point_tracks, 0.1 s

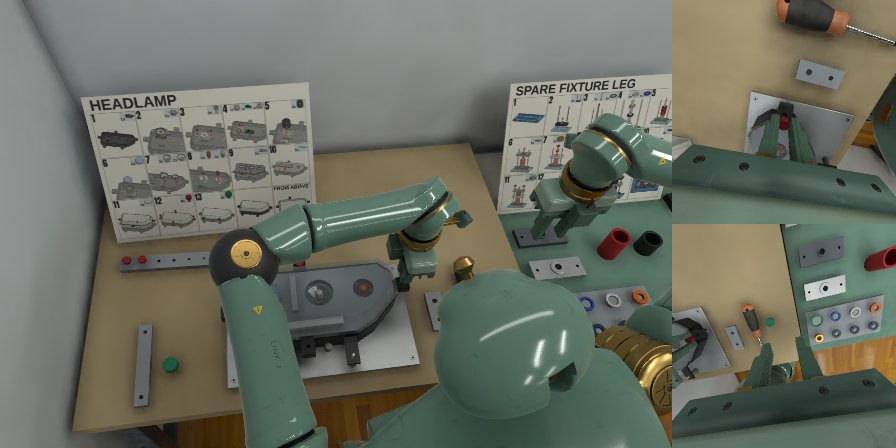R 365 11 856, -4 56 83, 99 -10 11, 32. L 129 90 930, -5 57 82, 15 82 -56, 14. Base. Camera 902, 4 -57 -82
0: (579.0, 186.2, 0.757)
1: (533.5, 231.2, 0.853)
2: (562.4, 228.2, 0.859)
10: (416.3, 235.9, 0.832)
11: (406.4, 279.3, 0.921)
12: (402.3, 263.1, 0.940)
base: (0.000, 0.000, 0.000)

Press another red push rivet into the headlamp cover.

0: (578.9, 186.2, 0.757)
1: (533.5, 231.2, 0.853)
2: (562.4, 228.2, 0.859)
10: (415.1, 240.1, 0.842)
11: (404.5, 279.1, 0.935)
12: (402.1, 269.8, 0.947)
